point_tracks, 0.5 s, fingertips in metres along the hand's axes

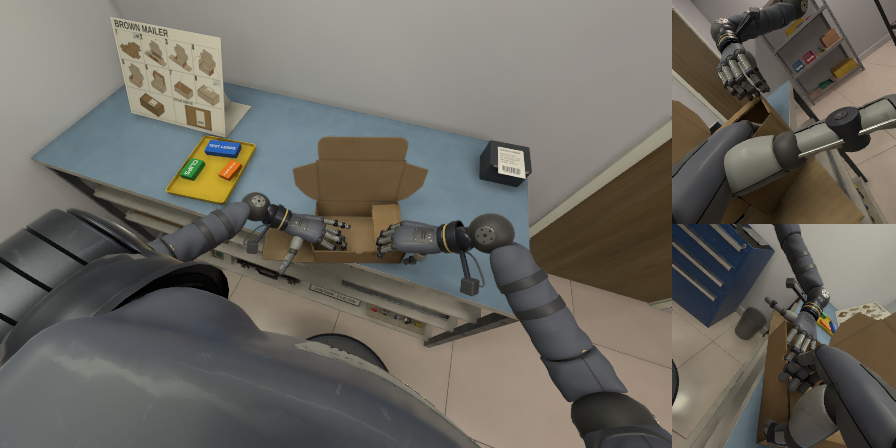R 143 81 634, -17 43 89, -95 -31 -3, 45, tips 15 15 124, 21 78 125, 4 73 123, -12 79 121, -27 81 109. L -33 74 738, 41 54 74, -88 1 48, 86, tips 122 -2 32, 28 -102 124, 4 -104 125, -12 -99 122, -40 -123 85. Base. Head 26 60. Camera 1465, 0 -50 -86
0: (415.6, 237.5, 0.527)
1: (406.3, 260.3, 0.635)
2: (381.1, 252.0, 0.633)
3 thumb: (0.015, 0.015, 0.124)
4 index: (0.021, 0.078, 0.125)
5 middle: (0.004, 0.073, 0.123)
6 ring: (-0.012, 0.079, 0.121)
7 little: (-0.027, 0.081, 0.109)
10: (302.2, 226.5, 0.650)
11: (307.8, 248.4, 0.763)
12: (339.9, 249.7, 0.713)
13 thumb: (0.122, -0.002, 0.032)
14 index: (0.028, -0.102, 0.124)
15 middle: (0.004, -0.104, 0.125)
16 ring: (-0.012, -0.099, 0.122)
17 little: (-0.040, -0.123, 0.085)
base: (0.000, 0.000, 0.000)
head: (0.455, 1.047)

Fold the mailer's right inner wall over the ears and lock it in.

0: (416.5, 233.3, 0.520)
1: (410.6, 259.4, 0.625)
2: (381.6, 250.3, 0.626)
3 thumb: (0.015, 0.016, 0.124)
5 middle: (0.003, 0.087, 0.129)
7 little: (-0.027, 0.080, 0.109)
10: (303.2, 226.8, 0.656)
11: (310.2, 248.8, 0.765)
12: (337.6, 250.1, 0.723)
13 thumb: (0.122, 0.000, 0.032)
14 index: (0.015, -0.092, 0.126)
15 middle: (0.004, -0.101, 0.126)
